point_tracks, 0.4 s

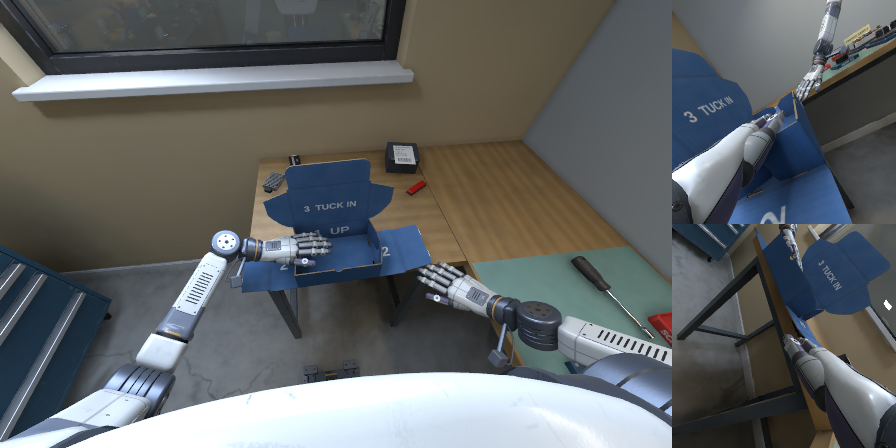R 321 209 682, 3 29 96, -78 -59 20, 29, tips 56 104 74, 26 143 97, 4 153 102, -17 144 98, -40 123 86. L -96 127 706, 48 55 69, -85 47 22, 30, tips 57 -104 74, 27 -144 96, 5 -154 102, -18 -144 98, -40 -124 84. Base. Head -7 52. Camera 1502, 0 -62 -79
0: (468.3, 296.2, 0.568)
1: (454.9, 301.6, 0.677)
2: (439.7, 290.4, 0.687)
3: (0.056, 0.104, 0.074)
4: (0.026, 0.143, 0.097)
5: (0.004, 0.153, 0.102)
6: (-0.017, 0.144, 0.098)
7: (-0.040, 0.123, 0.086)
10: (276.6, 246.3, 0.624)
11: (295.8, 269.4, 0.711)
12: (309.8, 262.1, 0.701)
13: (0.057, -0.104, 0.074)
14: (0.027, -0.144, 0.096)
15: (0.005, -0.154, 0.102)
16: (-0.018, -0.144, 0.098)
17: (-0.040, -0.124, 0.084)
base: (0.000, 0.000, 0.000)
head: (-0.117, 0.909)

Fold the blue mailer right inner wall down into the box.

0: (467.3, 272.0, 0.600)
1: (452.4, 279.7, 0.713)
2: (437.1, 271.5, 0.718)
5: (0.004, 0.154, 0.102)
6: (-0.018, 0.145, 0.097)
10: (277.6, 249.8, 0.632)
11: (296.2, 272.4, 0.720)
12: (310.4, 265.1, 0.709)
13: (0.058, -0.102, 0.076)
14: (0.027, -0.144, 0.097)
15: (0.004, -0.153, 0.102)
17: (-0.039, -0.122, 0.086)
